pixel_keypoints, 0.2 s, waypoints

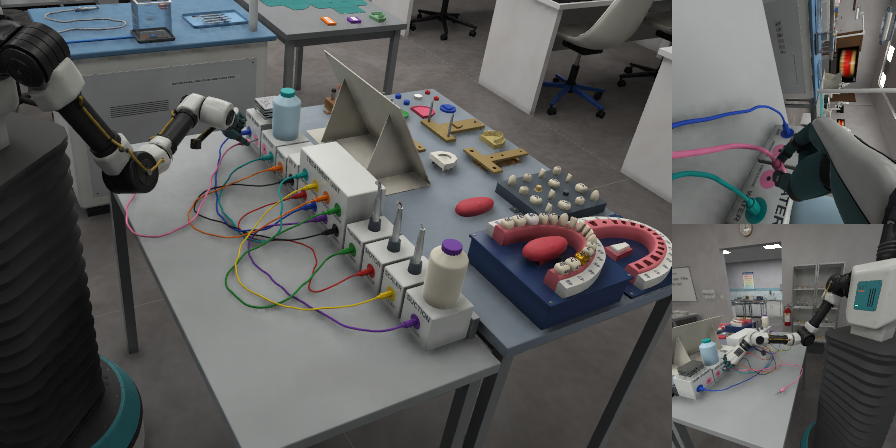R -266 -241 1951, 52 45 72, -50 -52 69, 0, tips 14 37 124, 18 59 126, 6 45 63, -10 43 56, -22 42 51. Base. Camera 1022, 9 -82 -57

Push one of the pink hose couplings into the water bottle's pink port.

R383353513410387515408384511t504524490i502476489m500500500r500500500l501500500 B500500500
